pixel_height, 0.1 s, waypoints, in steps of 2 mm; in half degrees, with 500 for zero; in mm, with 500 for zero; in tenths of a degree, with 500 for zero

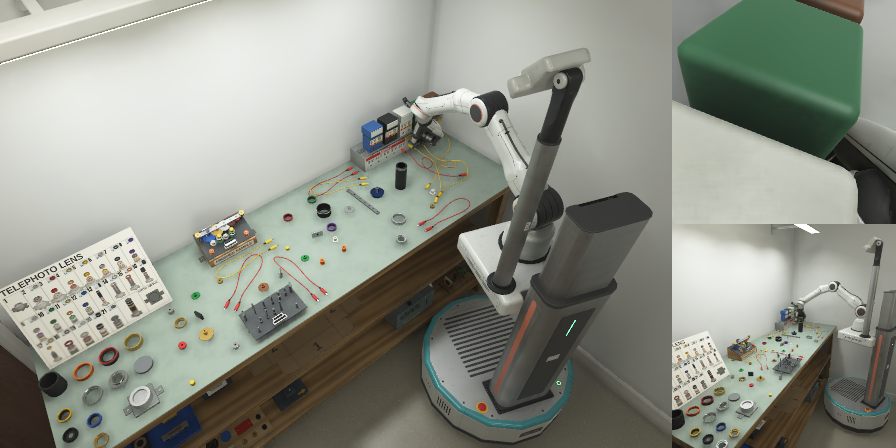R 302 1269 1727, -34 93 12, 81 23 54, 0, tips 23 54 154, 26 79 157, 9 64 89, -14 61 79, -31 59 72. Base. Camera 2110, -5 72 69, 100 7 0

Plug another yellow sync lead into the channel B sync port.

R417143421500500500500t501506497i501494497m500500500r500500500l500500500 B500500500
